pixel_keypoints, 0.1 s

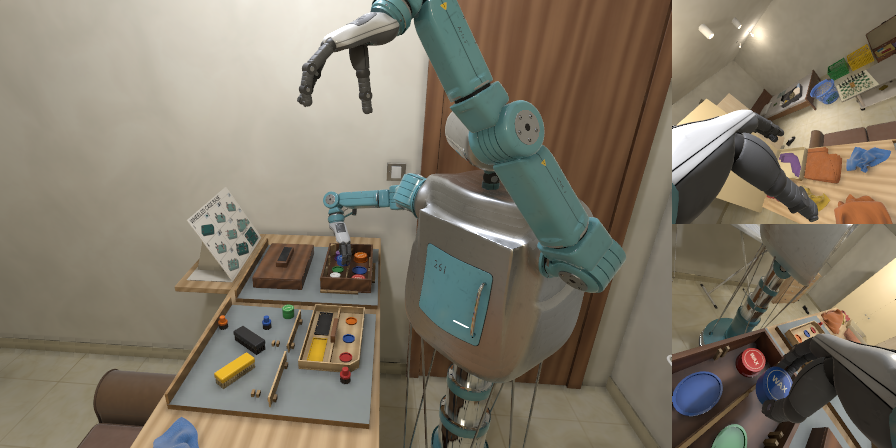R 29 130 1569, 0 92 39, 22 38 -90, 47, tips 15 15 124, 24 77 126, 6 76 125. L 3 -191 638, -16 94 29, 83 -3 55, 96, tips 15 12 123, 21 -106 124, 4 -106 125. Base. Camera 847, -1 -92 -39

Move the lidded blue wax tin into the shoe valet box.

R517500521515538517518547525t501518497i499490499m500491498 L513192500 B500500500
